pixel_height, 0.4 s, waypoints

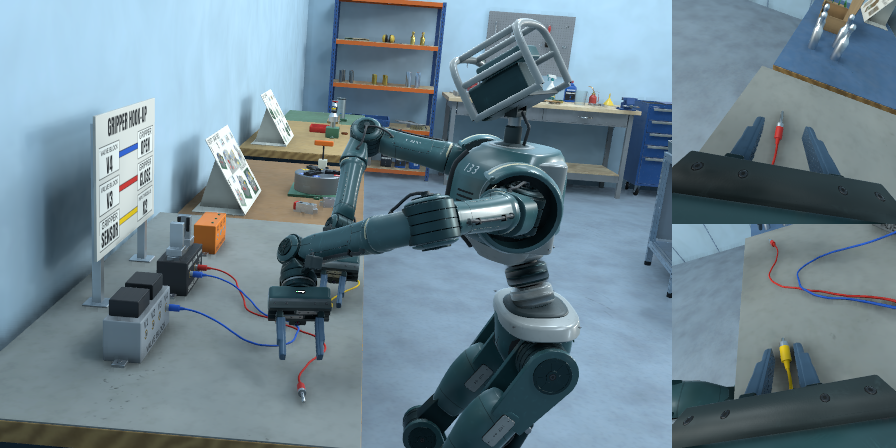R 30 589 1569, -7 59 -81, -100 -1 7, 27. L -21 542 1184, 11 60 -79, -99 0 -13, 53. Base. Camera 608, 2 25 97, 100 -7 0

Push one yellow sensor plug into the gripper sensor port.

R329302012500500499473 L300351066
